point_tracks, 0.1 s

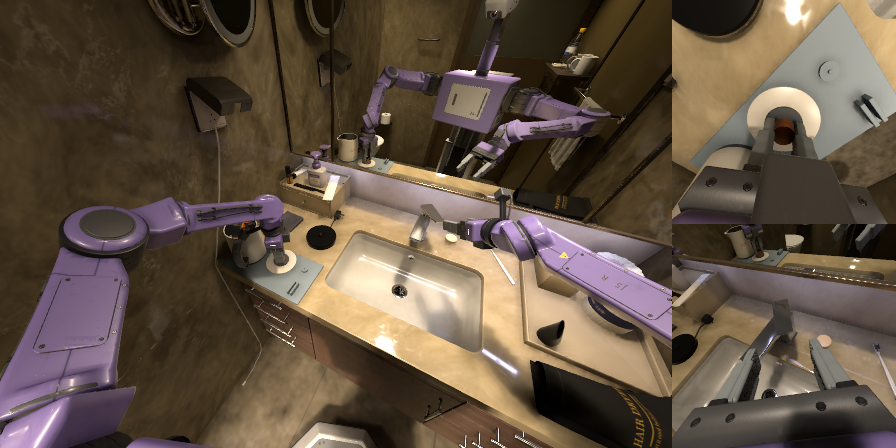R 358 1 651, -9 -13 99, 99 -8 8, 65. L -193 110 772, 0 73 68, 13 67 -73, 26. Base. Head 7 43. Camera 1473, 0 -73 -68
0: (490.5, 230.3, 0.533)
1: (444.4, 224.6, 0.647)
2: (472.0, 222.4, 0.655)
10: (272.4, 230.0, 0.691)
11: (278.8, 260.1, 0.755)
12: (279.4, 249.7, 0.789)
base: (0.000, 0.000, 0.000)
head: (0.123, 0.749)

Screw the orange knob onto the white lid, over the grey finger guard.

0: (490.2, 230.2, 0.533)
1: (444.3, 224.5, 0.648)
2: (471.9, 222.2, 0.655)
10: (272.3, 230.4, 0.692)
11: (277.2, 257.1, 0.767)
12: (280.7, 253.0, 0.781)
head: (0.120, 0.749)
